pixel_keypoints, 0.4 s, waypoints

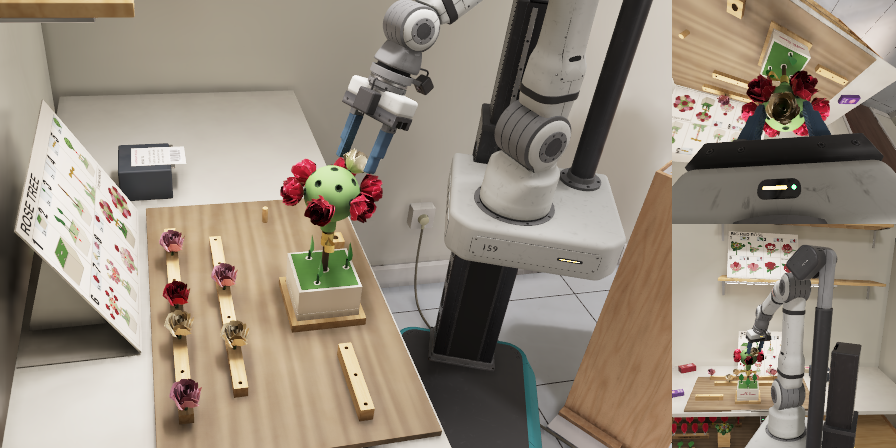R 35 -108 1162, -36 88 29, 69 47 -55, 53. Base. Camera 870, 8 -82 -57

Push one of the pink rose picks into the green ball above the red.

R554268484509359486543387490 B500500500
